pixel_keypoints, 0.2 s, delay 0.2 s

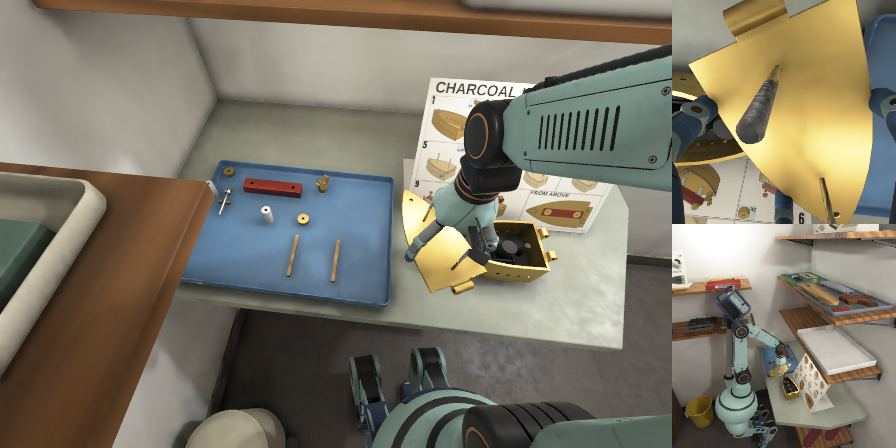R 203 24 542, 4 50 87, -85 -44 29, 122, tips 0 -66 149, 68 39 145, -55 32 151. Base. Head -7 59. Camera 597, 0 -52 -86

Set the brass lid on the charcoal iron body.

R664458487670521514599507467t503512501i457472501m519506500 B500500500
